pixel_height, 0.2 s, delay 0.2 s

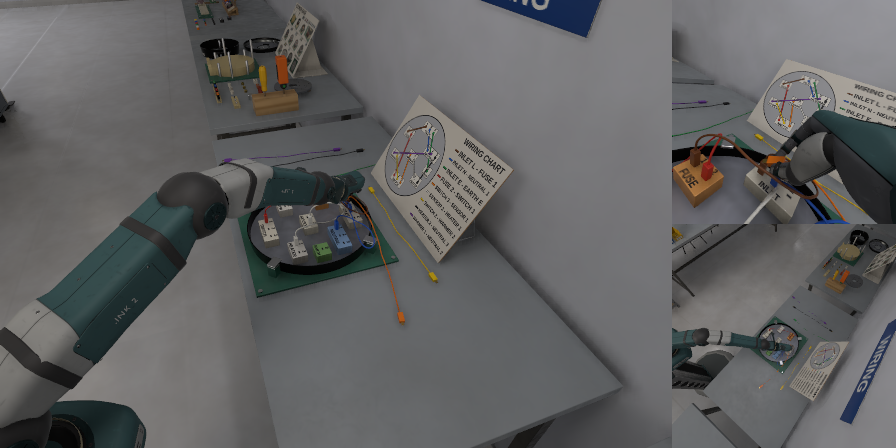R 32 660 906, -5 87 49, 81 -26 53, 0, tips 14 36 125, 16 58 126, 6 44 64. Base. Camera 766, 0 65 76, 100 0 0

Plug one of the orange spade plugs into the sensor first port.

R321191121468447443499t503515496i502485495m500500499 B500500500
